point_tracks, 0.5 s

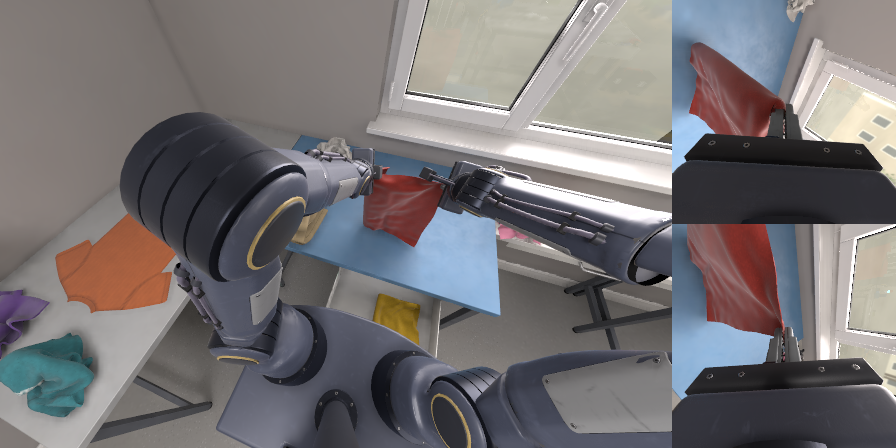R 300 -105 609, 18 -23 96, 27 -92 -27, 2. L 102 -159 646, 35 -30 89, -1 -95 -31, 2. Base. Camera 1555, 0 -56 -83
0: (461.3, 187.6, 0.494)
1: (443.7, 188.1, 0.612)
2: (447.0, 180.3, 0.606)
10: (359.8, 171.8, 0.540)
11: (370.4, 164.0, 0.643)
12: (370.1, 171.8, 0.650)
base: (0.000, 0.000, 0.000)

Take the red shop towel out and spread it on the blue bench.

0: (461.4, 187.3, 0.493)
1: (444.6, 187.5, 0.610)
2: (447.5, 180.3, 0.605)
10: (358.5, 170.6, 0.539)
11: (368.9, 163.9, 0.643)
12: (370.6, 170.8, 0.647)
